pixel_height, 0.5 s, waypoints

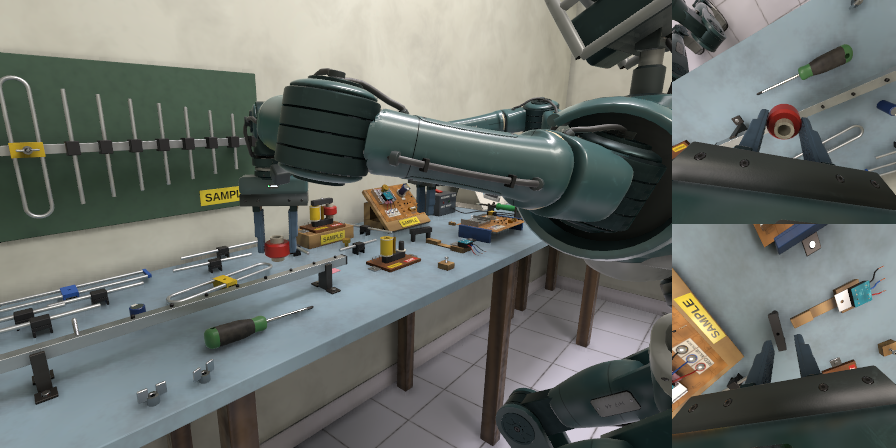R 253 229 1088, 0 100 0, 44 0 -90, 29. L -107 192 642, -2 100 0, -100 -2 -4, 43. Base. Camera 323, -1 24 97, 100 2 0

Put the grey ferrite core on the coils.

R424214076500501500500 L352222131501518499490 B500500500
